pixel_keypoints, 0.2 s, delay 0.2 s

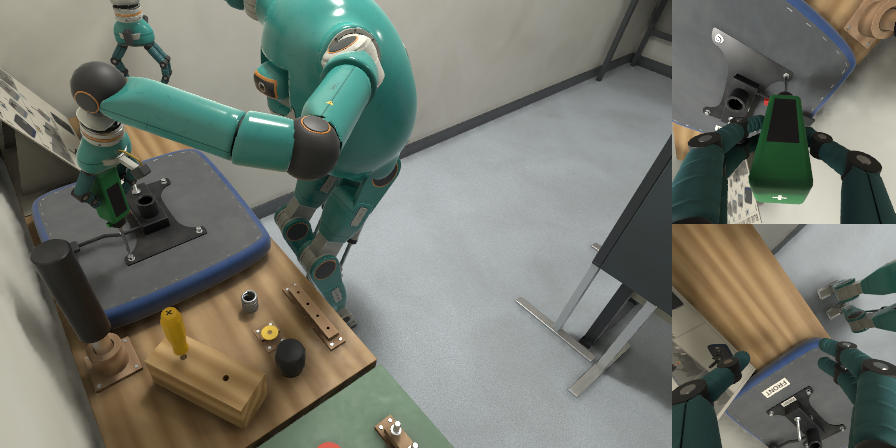R -479 -366 1150, -4 73 69, 100 2 4, 75, tips 0 -47 145, 12 46 147, -12 46 146. L -405 -56 809, -34 56 76, -46 60 -65, 35, tips 0 26 145, 12 -27 146, -12 -27 146. Base. Camera 1523, 4 -73 -68

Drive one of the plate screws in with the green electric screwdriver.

R298210500289281499330283500t500499500i500500500m500501500 L270386504264465510282446498t500469486i500526491m500527490 B500500500
